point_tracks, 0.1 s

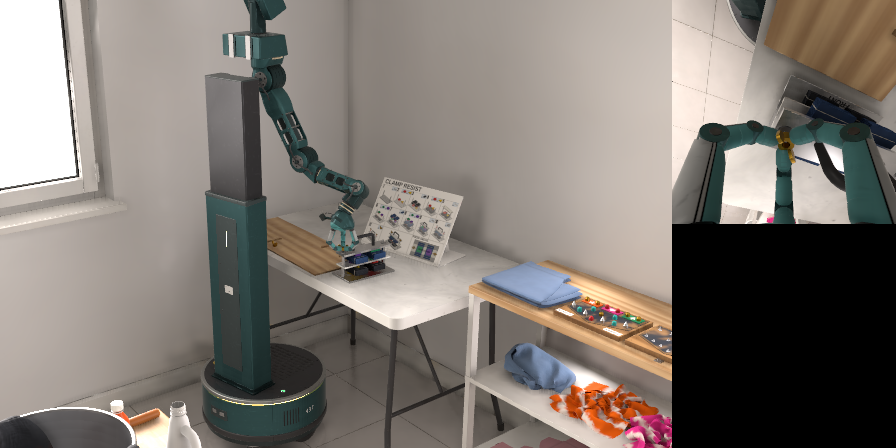R 26 102 3361, 1 95 32, 88 -16 44, 13, tips 0 -13 136, 14 8 136, -13 7 136. Base. Camera 1288, 0 -95 -32
0: (341.7, 219.9, 3.323)
1: (338.0, 250.3, 3.354)
2: (345.6, 248.9, 3.369)
3: (0.000, -0.013, 0.136)
4: (0.014, 0.008, 0.136)
5: (-0.013, 0.007, 0.136)
base: (0.000, 0.000, 0.000)

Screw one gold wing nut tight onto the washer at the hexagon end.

0: (341.7, 220.3, 3.323)
1: (339.5, 250.5, 3.358)
2: (344.1, 249.6, 3.366)
3: (0.000, -0.011, 0.135)
4: (0.005, 0.006, 0.130)
5: (-0.004, 0.005, 0.131)
